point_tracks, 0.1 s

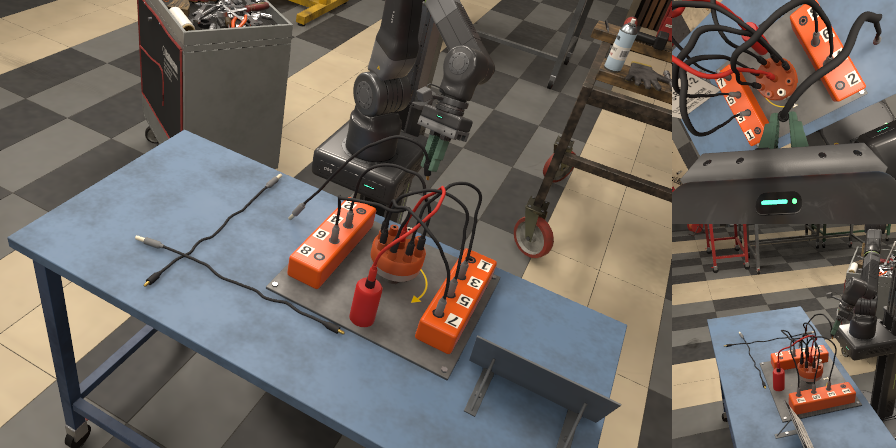R 209 -133 1442, -30 91 28, -61 -40 68, 14. Base. Camera 1028, 14 -77 -62
0: (447.8, 111.4, 1.408)
1: (434.6, 165.9, 1.430)
2: (423.9, 160.7, 1.453)
base: (0.000, 0.000, 0.000)

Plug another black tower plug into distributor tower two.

0: (461.5, 131.9, 1.433)
1: (443.7, 183.6, 1.455)
2: (436.2, 180.0, 1.465)
